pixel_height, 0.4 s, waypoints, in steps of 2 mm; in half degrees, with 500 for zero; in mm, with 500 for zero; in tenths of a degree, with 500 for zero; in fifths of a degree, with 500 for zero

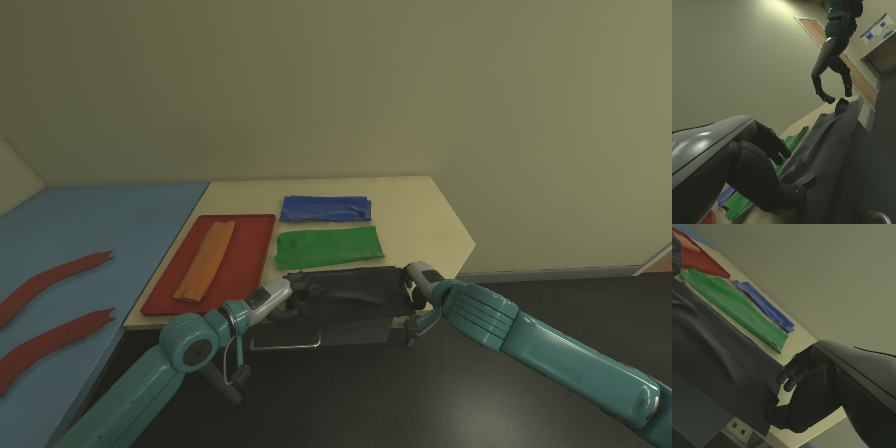R 162 483 312, -7 98 21, -8 -21 97, 32, tips 15 24 124, 21 71 125, 4 70 125. L -79 491 299, 43 82 38, -53 57 -63, 40, tips 15 -19 124, 21 -74 125, 4 -75 125. Base. Head 0 41. Camera 1325, 0 66 75, 100 0 0

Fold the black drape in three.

R406294419499500500501t500500500i500500500m500500500 L298298417500500500499t500500500i500500500m500500500 B500500500
